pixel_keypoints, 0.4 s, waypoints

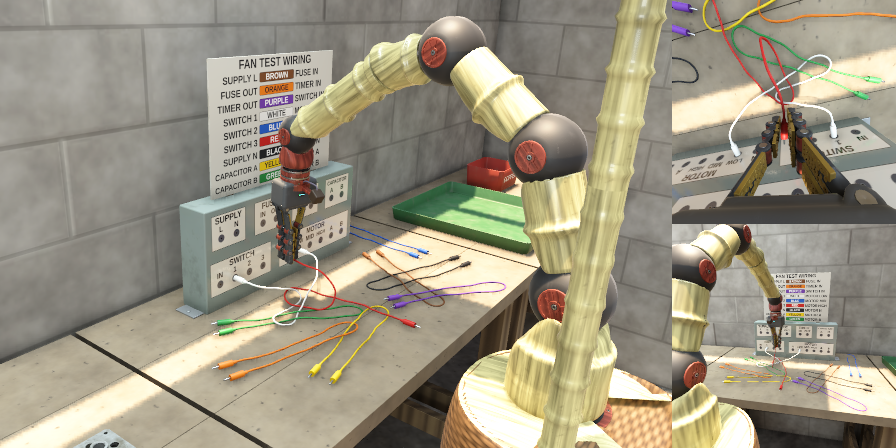R -105 64 1433, -9 91 40, -74 21 -64, 11. Base. Camera 681, 4 -94 -35

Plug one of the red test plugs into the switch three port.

R448492522447560520442564523
